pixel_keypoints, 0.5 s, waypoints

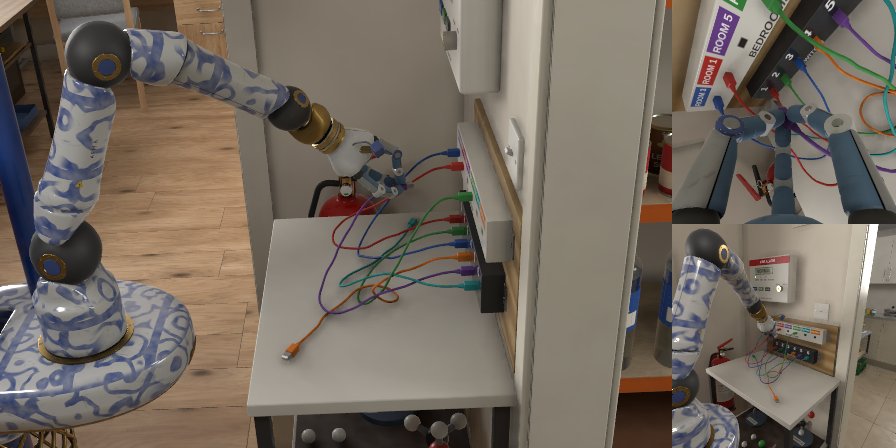R 107 -74 1572, 74 47 48, -63 74 25, 7, tips 0 -8 145, 12 5 146, -13 6 146. Base. Camera 1763, -6 -88 -48

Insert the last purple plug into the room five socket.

R546370511600423495594434496t500500500i486498493m515498493 B500500500
